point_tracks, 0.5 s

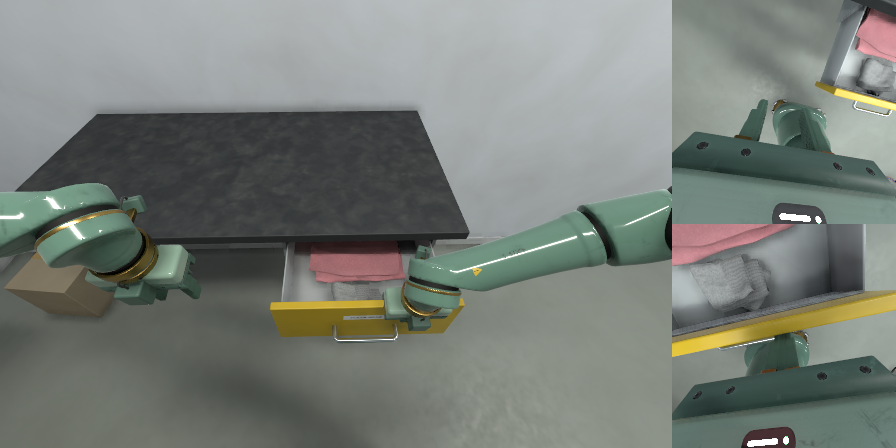R 144 193 596, 0 52 85, 100 -2 1, 0. L -261 112 468, 0 53 85, 100 -4 2, 45. Base. Head 0 49. Camera 1365, 0 -66 -75
0: (417.8, 298.5, 0.493)
1: (398.9, 315.2, 0.596)
2: (408.4, 315.0, 0.596)
10: (132.6, 260.3, 0.367)
11: (196.5, 290.0, 0.469)
12: (156.9, 291.7, 0.468)
base: (0.000, 0.000, 0.000)
head: (0.002, 0.852)

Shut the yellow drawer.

0: (410.4, 271.6, 0.540)
1: (392.7, 278.3, 0.655)
2: (401.4, 278.1, 0.655)
10: (132.8, 260.3, 0.367)
11: (196.5, 290.0, 0.469)
12: (157.0, 291.7, 0.468)
head: (0.003, 0.852)
